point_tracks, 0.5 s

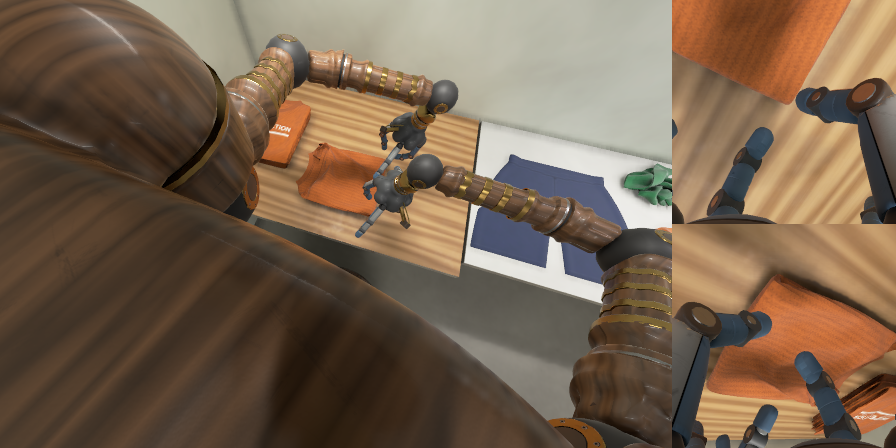R 147 -82 807, -23 15 96, -83 -55 -11, 38, tips 0 -29 179, 146 0 157, 0 29 179, -146 0 157. L 217 -286 877, -25 21 94, -82 -56 -9, 37, tips 0 28 179, 145 0 158, 0 -29 179, -146 0 158. Base. Head 38 70. Camera 1656, 0 -33 -94
0: (391.5, 190.5, 0.692)
1: (382.2, 204.8, 0.811)
2: (369.2, 195.7, 0.804)
3: (0.000, -0.029, 0.179)
4: (0.146, 0.000, 0.157)
5: (0.000, 0.029, 0.179)
6: (-0.146, 0.000, 0.157)
10: (407.4, 131.9, 0.764)
11: (384.5, 145.7, 0.875)
12: (396.2, 154.4, 0.880)
13: (0.000, 0.028, 0.179)
14: (0.145, 0.000, 0.158)
15: (0.000, -0.029, 0.179)
16: (-0.146, 0.000, 0.158)
base: (0.000, 0.000, 0.000)
head: (0.655, 1.227)

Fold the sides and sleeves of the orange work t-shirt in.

0: (398.5, 194.3, 0.701)
1: (387.3, 207.3, 0.820)
2: (374.7, 198.3, 0.812)
10: (413.4, 136.5, 0.773)
11: (389.4, 148.9, 0.883)
12: (400.7, 157.7, 0.890)
14: (0.146, 0.000, 0.157)
16: (-0.146, 0.000, 0.157)
